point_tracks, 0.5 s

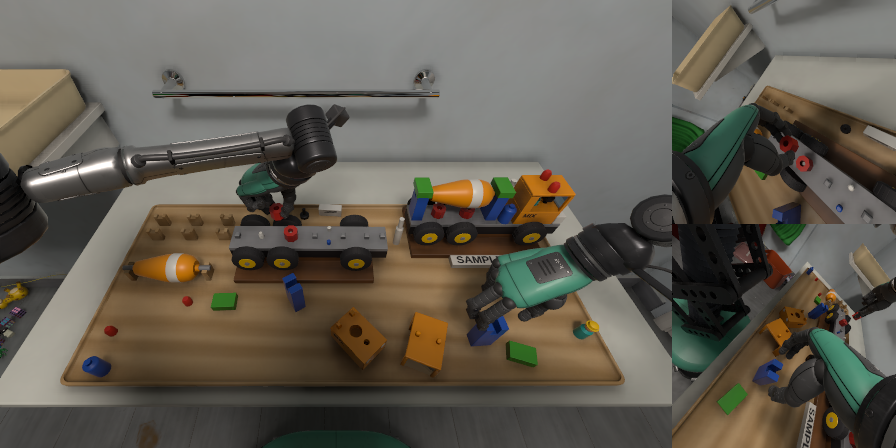R 256 142 460, 1 65 76, -100 7 -4, 54, tips 15 12 124, 24 81 125, 6 81 126, -10 40 66, -21 39 59. L -110 -28 559, 2 63 78, 87 36 -32, 20, tips 15 -31 123, 24 -66 125, 6 -65 124, -10 -42 56, -22 -42 51. Base. Head 0 43. Camera 1291, 0 -64 -77
0: (542.7, 276.0, 0.368)
1: (525.5, 314.0, 0.461)
2: (478.6, 318.0, 0.458)
3: (0.015, 0.012, 0.124)
4: (0.024, 0.081, 0.125)
5: (0.006, 0.081, 0.126)
6: (-0.010, 0.040, 0.066)
7: (-0.021, 0.039, 0.059)
10: (262.6, 156.2, 0.466)
11: (284.7, 211.7, 0.553)
12: (267.5, 204.3, 0.566)
13: (0.015, -0.031, 0.123)
14: (0.024, -0.066, 0.125)
15: (0.006, -0.065, 0.124)
16: (-0.010, -0.042, 0.056)
17: (-0.022, -0.042, 0.051)
base: (0.000, 0.000, 0.000)
head: (0.001, 0.751)

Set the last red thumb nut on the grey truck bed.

0: (542.8, 275.7, 0.368)
1: (525.6, 313.8, 0.461)
2: (478.6, 317.8, 0.458)
5: (0.006, 0.081, 0.125)
6: (-0.010, 0.040, 0.065)
10: (243.9, 174.3, 0.476)
11: (265.5, 223.9, 0.566)
12: (253.6, 221.4, 0.570)
13: (0.016, -0.040, 0.121)
14: (0.023, -0.059, 0.123)
15: (0.006, -0.060, 0.122)
16: (-0.011, -0.042, 0.057)
head: (0.002, 0.751)
